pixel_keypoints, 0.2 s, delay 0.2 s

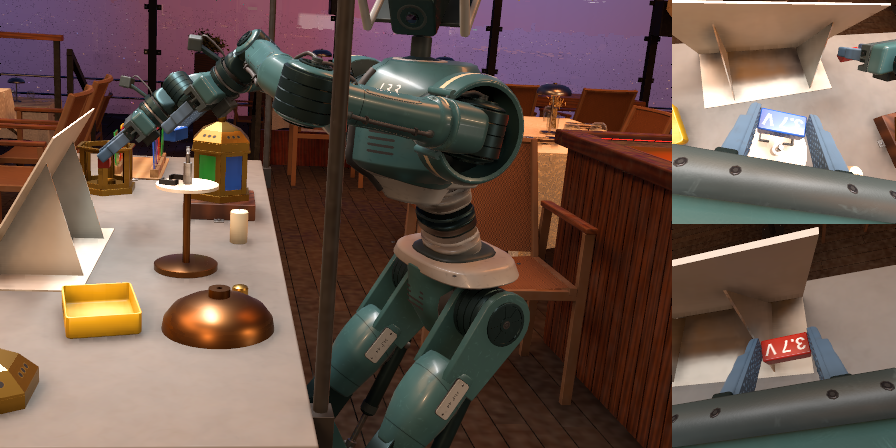R -487 -150 1745, -77 64 1, -20 -25 95, 51. L -290 -183 1512, -74 56 37, 29 -23 93, 51. Base. Camera 485, 6 -97 -24

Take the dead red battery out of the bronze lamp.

R313339500269396503271389497 L381288515342345509328351515 B500500500
